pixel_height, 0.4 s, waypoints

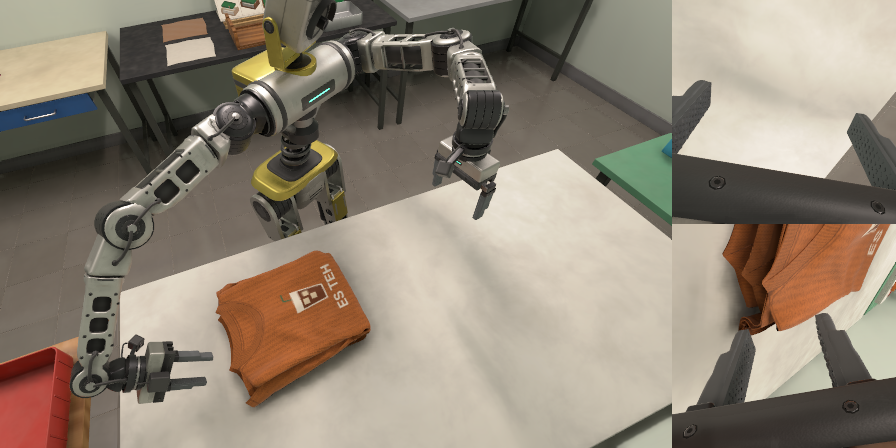R -325 800 247, 78 58 22, 31 -68 67, 50. L 236 561 524, 3 100 -1, -53 3 85, 110. Base. Camera 912, -3 78 63, 100 4 0

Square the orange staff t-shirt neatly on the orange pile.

R214380088537538515500 L456195351500500500500 B500500500
